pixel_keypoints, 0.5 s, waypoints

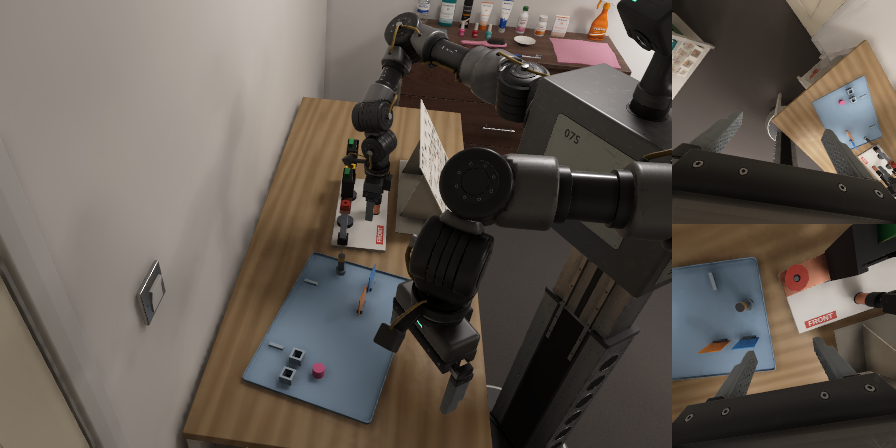R 102 -48 1536, -5 75 66, 23 -64 74, 78. L 115 191 723, -5 75 66, -46 -60 66, 110. Base. Camera 1952, 5 -75 -66

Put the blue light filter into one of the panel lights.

R541508485532573486541539485 L600625499559659500614772500 B500500500
